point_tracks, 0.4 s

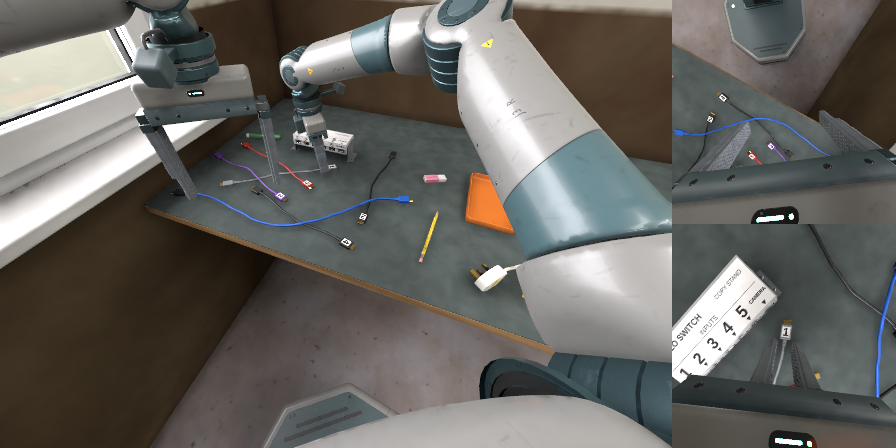R -39 -176 737, 15 63 76, 25 72 -65, 26. L -173 -71 420, 0 67 74, -96 21 -19, 128. Camera 1253, 0 -67 -75
0: (313.1, 126.8, 0.646)
1: (320.3, 159.9, 0.752)
2: (323.6, 168.6, 0.722)
10: (206.2, 110.5, 0.331)
11: (186.7, 189.4, 0.406)
12: (277.1, 174.2, 0.434)

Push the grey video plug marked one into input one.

0: (313.3, 128.4, 0.649)
1: (320.3, 161.2, 0.755)
2: (323.6, 169.9, 0.726)
